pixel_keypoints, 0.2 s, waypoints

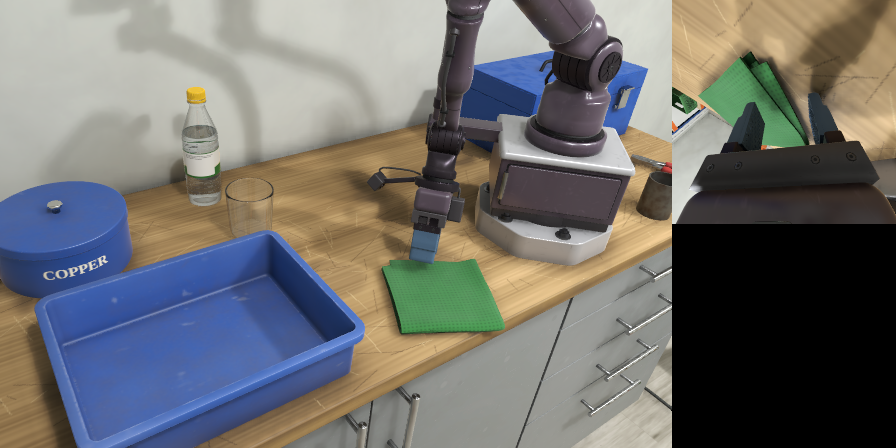R 144 42 929, -15 96 23, 24 -19 95, 56. Camera 1472, 5 -83 -55

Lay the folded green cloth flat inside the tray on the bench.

R599435505
